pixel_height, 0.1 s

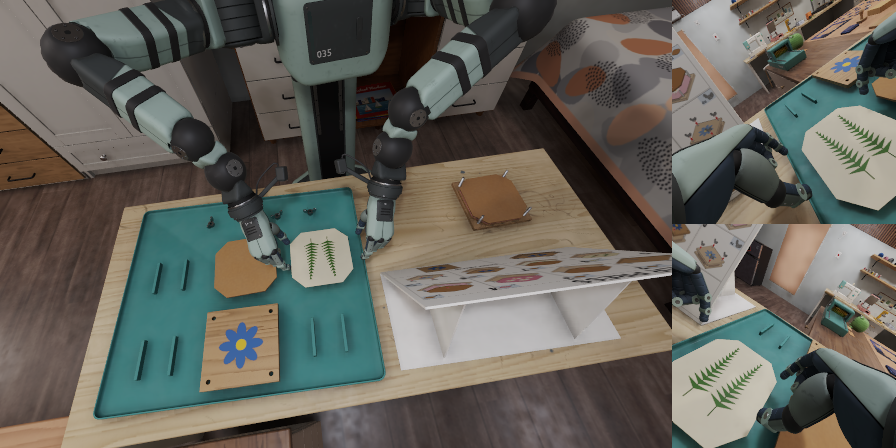R -125 562 272, 35 93 5, 14 0 -99, 30, tips 12 10 104, 12 68 105, 5 37 62, -9 34 55. L 32 561 293, -32 95 -4, -14 -1 99, 30, tips 13 -10 105, 12 -69 106, 5 -36 62, -9 -34 55. Base. Camera 619, -3 85 52, 100 4 0

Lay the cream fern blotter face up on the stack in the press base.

R280257048499500501499t500500500i501500500m500500500r500500500 L355246050499500502501t501500500i500500500m500500500r500500500 B500500500
